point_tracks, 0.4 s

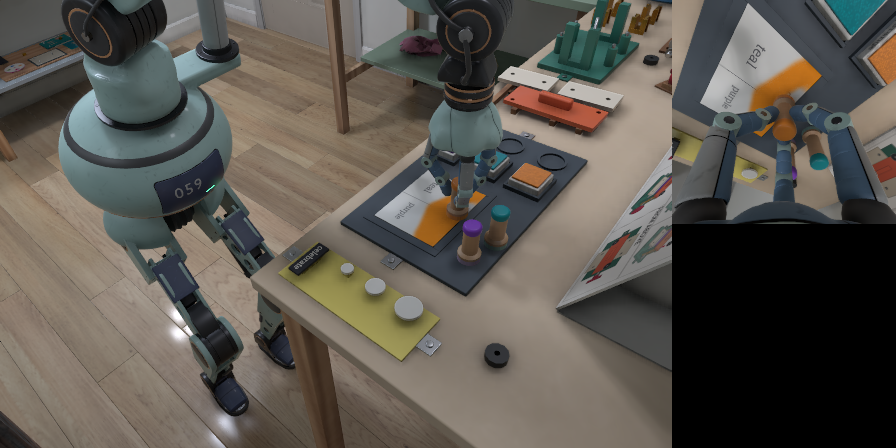R 178 -48 747, 9 72 69, 83 33 -45, 15, tips 0 -15 145, 14 8 145, -14 8 145. Base. Camera 541, -9 -72 -69
0: (464.9, 118.7, 0.665)
1: (446.7, 186.6, 0.755)
2: (469.4, 193.7, 0.740)
3: (0.000, -0.015, 0.145)
4: (0.014, 0.008, 0.145)
5: (-0.014, 0.008, 0.145)
base: (0.000, 0.000, 0.000)

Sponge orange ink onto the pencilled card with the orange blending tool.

0: (487.4, 106.6, 0.684)
1: (467.1, 174.1, 0.774)
2: (489.5, 180.8, 0.759)
3: (0.000, 0.008, 0.132)
4: (-0.017, -0.009, 0.122)
5: (0.017, -0.010, 0.120)
